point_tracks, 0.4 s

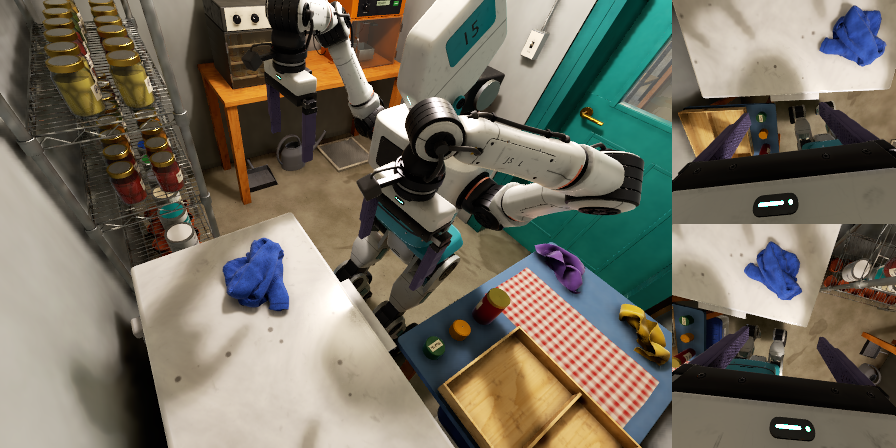R -106 -195 729, -9 68 73, -60 -62 50, 128. L 99 58 574, -9 68 73, -60 -62 50, 128. Base. Camera 1646, 9 -67 -73
0: (288.8, 89.3, 0.641)
1: (307.4, 156.2, 0.692)
2: (274.2, 125.4, 0.766)
10: (404.7, 208.5, 0.486)
11: (362.6, 229.3, 0.611)
12: (417.8, 283.4, 0.536)
base: (0.000, 0.000, 0.000)

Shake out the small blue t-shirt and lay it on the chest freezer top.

0: (288.7, 89.9, 0.640)
1: (307.4, 156.8, 0.691)
2: (274.1, 125.8, 0.765)
10: (405.5, 209.3, 0.485)
11: (363.1, 229.8, 0.610)
12: (418.4, 284.2, 0.536)
base: (0.002, 0.000, -0.049)
